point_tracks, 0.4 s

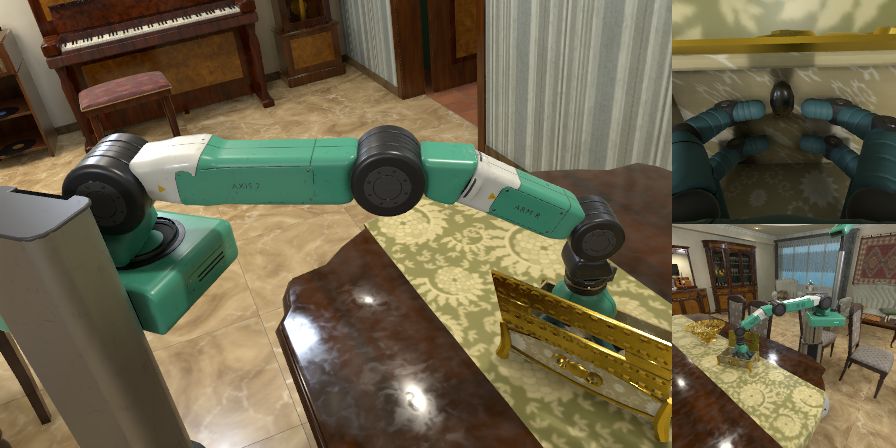R 398 215 955, 14 83 53, 69 30 -66, 28, tips 18 -22 130, 18 22 131, -18 22 130, -18 -22 130. Camera 766, -14 -83 -54
0: (582.4, 297.8, 0.891)
1: (562.4, 346.8, 0.971)
2: (590.7, 360.1, 0.939)
3: (0.018, -0.022, 0.130)
4: (0.018, 0.022, 0.131)
5: (-0.018, 0.022, 0.130)
6: (-0.018, -0.022, 0.130)

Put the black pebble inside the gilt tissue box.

0: (584.8, 275.5, 0.868)
1: (564.2, 327.6, 0.948)
2: (593.1, 340.6, 0.916)
